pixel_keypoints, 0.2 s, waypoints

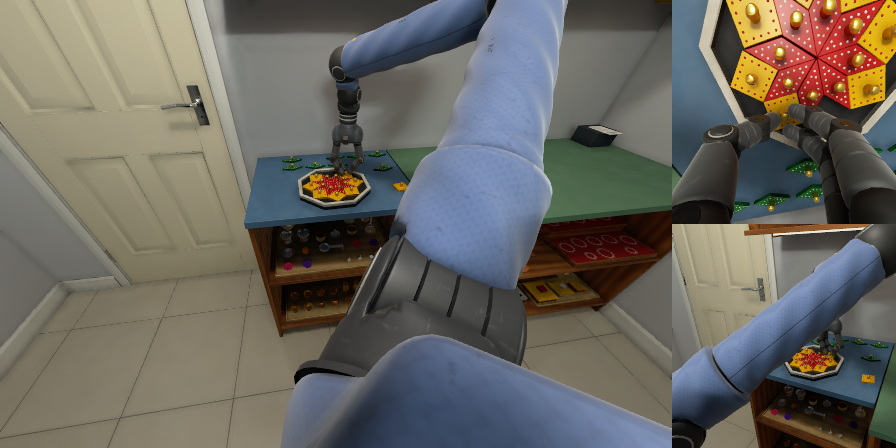R 40 -213 962, -1 77 63, -98 -13 14, 5, tips 0 -16 177, 15 14 179, -15 9 177. Base. Head -64 39. Camera 1270, 0 -77 -63

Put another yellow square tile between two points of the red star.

R510371501513418500505416501t500497500i500504500m500505500 B500500500
